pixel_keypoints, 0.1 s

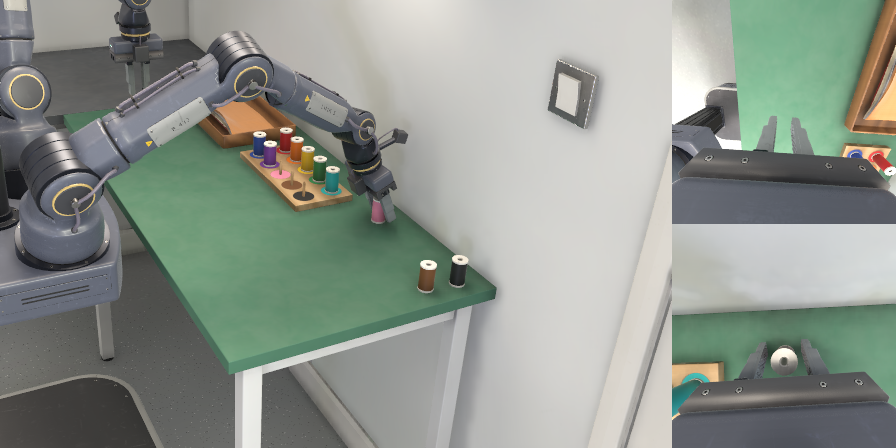R 98 -30 1757, 29 72 63, 51 44 -74, 48. L -457 -313 1935, -6 88 48, 88 -18 44, 20. Base. Camera 1617, 6 -87 -48

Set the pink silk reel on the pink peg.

R530412500539471495551483505 B500500500
